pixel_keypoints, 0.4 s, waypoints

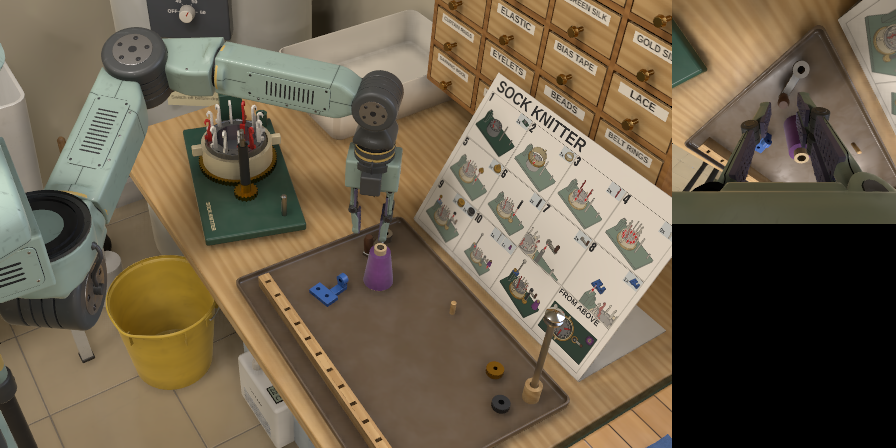R 57 -1 1384, -2 74 68, 99 12 -10, 32. Base. Camera 1016, 2 -73 -68

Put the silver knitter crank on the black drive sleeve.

R534444521517521520546527520
